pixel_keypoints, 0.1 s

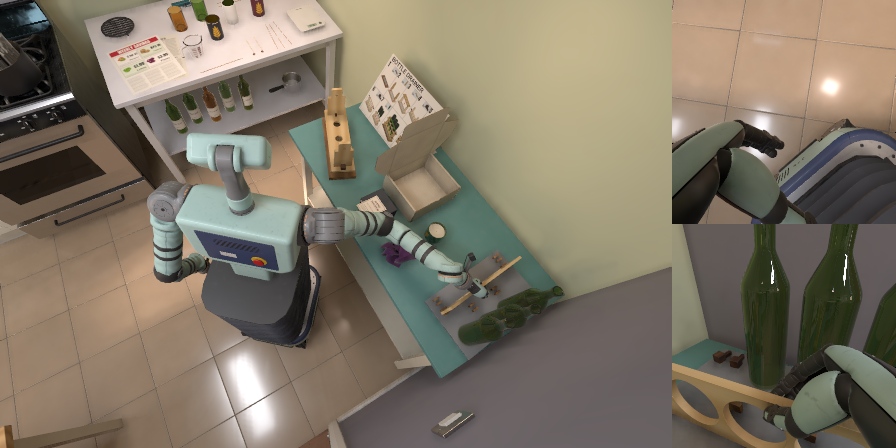R 529 224 1161, 53 1 85, 54 76 -35, 5, tips 13 30 104, 17 47 105, 3 48 105. L -558 232 1603, 76 29 59, 65 -21 -74, 81, tips 13 10 103, 18 -89 104, 3 -90 105. Base. Camera 2036, 4 -43 -90

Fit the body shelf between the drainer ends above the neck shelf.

R642596476646585477648590480t502517493i500489495m500495498 L364560500392566500384569500t500500500i500500500m500500500 B500500500
